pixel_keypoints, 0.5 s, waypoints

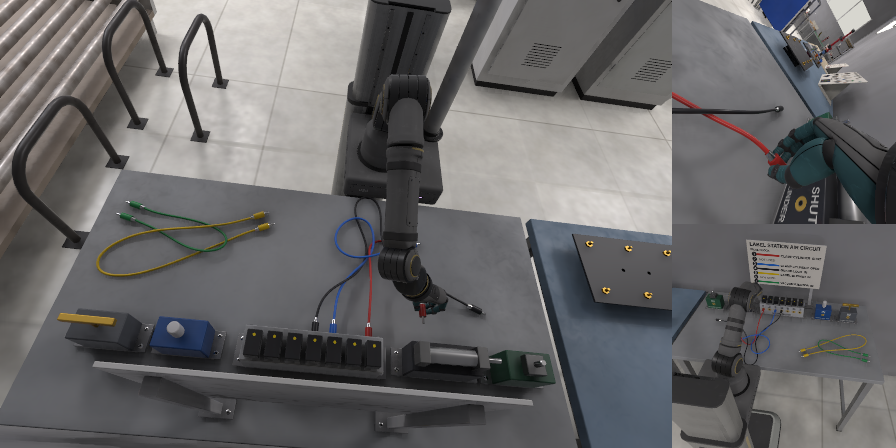R 199 192 795, -12 62 77, 99 12 6, 10, tips 12 29 104, 20 51 105, 6 52 105. Base. Camera 825, 11 -51 -85

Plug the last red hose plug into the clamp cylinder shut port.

R602594498580630499588632498t502521491i499489496m499490495 B500500500
